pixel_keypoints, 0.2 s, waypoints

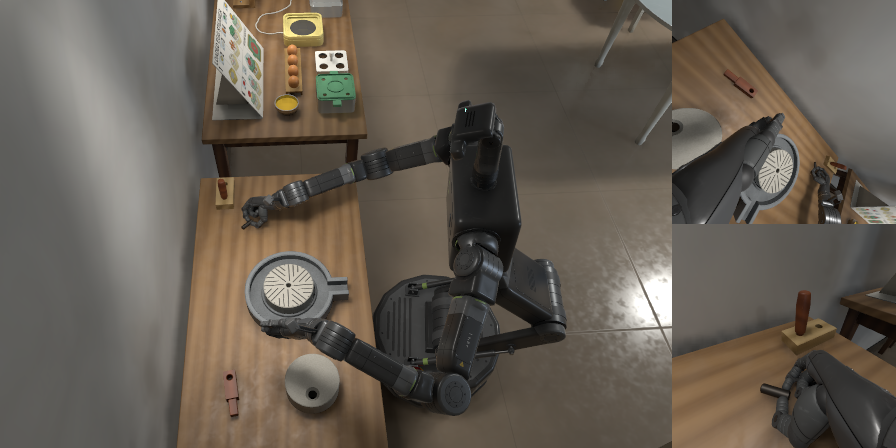R -294 0 1898, -42 80 42, -71 -58 39, 2, tips 18 34 106, 18 58 108, 7 44 65, -10 41 59, -21 40 53. L -121 193 1404, -23 -66 71, 61 -67 -42, 29, tips 55 -104 74, 27 -143 97, 4 -153 102, -18 -145 98, -40 -123 85. Base. Camera 1549, 2 -58 -81

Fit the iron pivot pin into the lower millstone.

R426454498414499499412496497t500504498i500495498m500500499r500501499l500500499 L460670500t500500500m500499501r500500501l500500500 B500500500
